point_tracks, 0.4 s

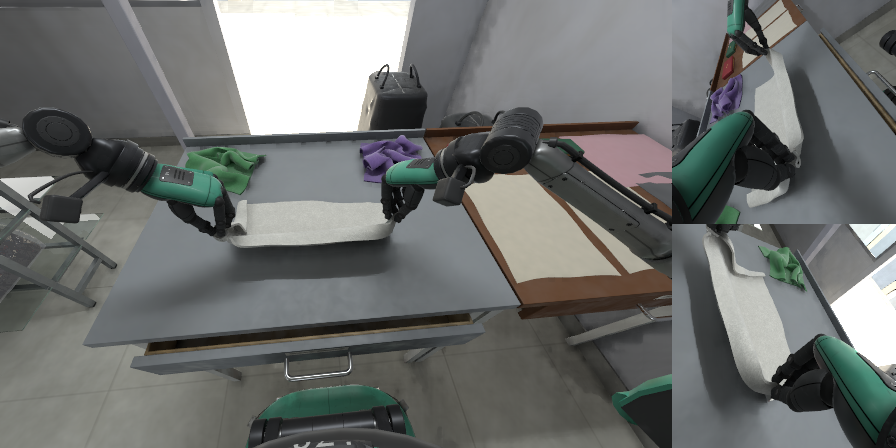R 114 -21 465, -2 63 77, -74 -53 42, 0, tips 16 38 126, 23 54 126, 3 51 126, -13 47 122, -27 49 110. L -217 11 435, -1 63 78, -96 20 -17, 0, tips 13 -37 125, 19 -51 126, 4 -50 127, -12 -47 122, -28 -49 110. Base. Head -5 42. Camera 1264, 1 -63 -78
0: (409.2, 161.2, 0.372)
1: (397.8, 215.1, 0.461)
2: (389.2, 209.8, 0.469)
3: (0.016, 0.038, 0.126)
4: (0.023, 0.054, 0.126)
5: (0.003, 0.051, 0.126)
6: (-0.013, 0.047, 0.122)
7: (-0.027, 0.049, 0.110)
10: (185.4, 178.1, 0.342)
11: (210.9, 230.1, 0.433)
12: (222.4, 227.9, 0.437)
13: (0.013, -0.037, 0.125)
14: (0.019, -0.051, 0.126)
15: (0.004, -0.050, 0.127)
16: (-0.012, -0.047, 0.122)
17: (-0.028, -0.049, 0.110)
base: (0.000, 0.000, 0.000)
head: (-0.087, 0.734)

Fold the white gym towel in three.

0: (410.0, 190.7, 0.378)
1: (398.6, 238.5, 0.466)
2: (390.1, 233.0, 0.474)
3: (0.018, 0.065, 0.115)
4: (0.020, 0.039, 0.121)
5: (0.005, 0.043, 0.123)
6: (-0.013, 0.048, 0.122)
10: (189.5, 210.7, 0.347)
11: (213.8, 255.4, 0.439)
12: (225.1, 253.0, 0.442)
13: (0.017, -0.064, 0.114)
14: (0.020, -0.038, 0.121)
15: (0.005, -0.041, 0.122)
16: (-0.012, -0.047, 0.121)
head: (-0.088, 0.736)
